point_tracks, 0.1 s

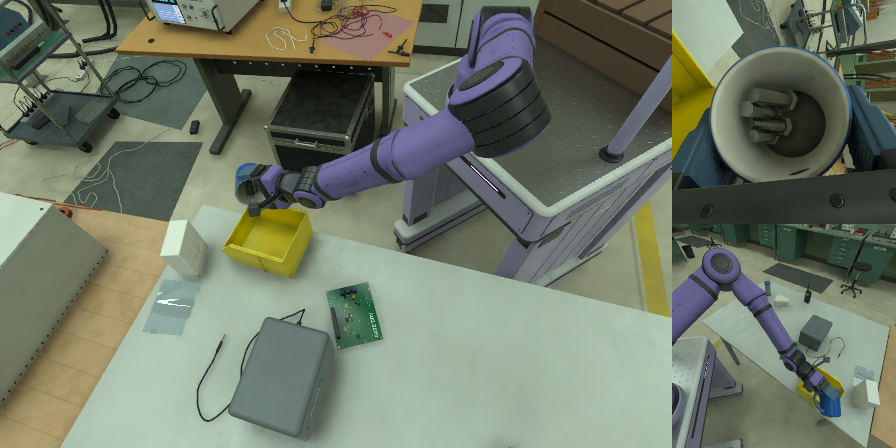R -203 -91 923, -82 -6 57, -36 -72 -60, 79. Camera 888, -11 -55 -83
0: (289.4, 186.6, 0.855)
1: (262.7, 201.3, 0.953)
2: (243.0, 170.2, 0.893)

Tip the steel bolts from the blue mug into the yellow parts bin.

0: (292.0, 193.8, 0.865)
1: (262.5, 200.0, 0.958)
2: (245.5, 175.4, 0.894)
